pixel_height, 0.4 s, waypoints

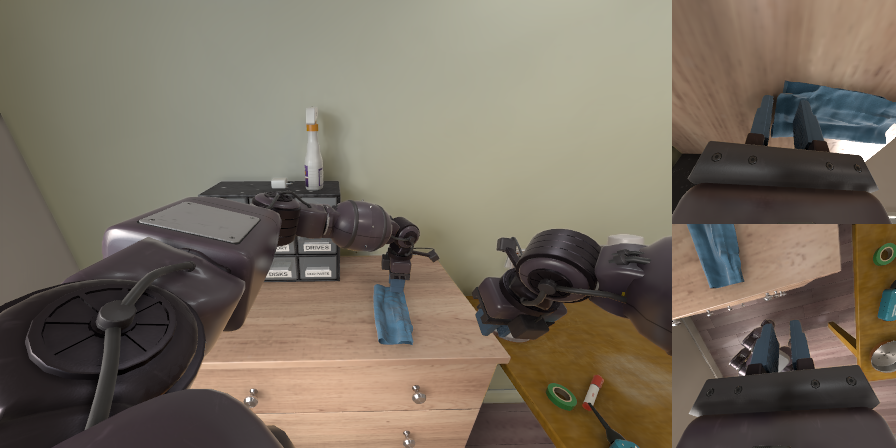R 271 326 315, 0 93 37, 100 2 -6, 18. L 181 460 594, 0 100 0, -12 0 -99, 28. Camera 498, 0 40 91, 100 0 0

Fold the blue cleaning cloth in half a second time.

R492322173 L394290012500500500500
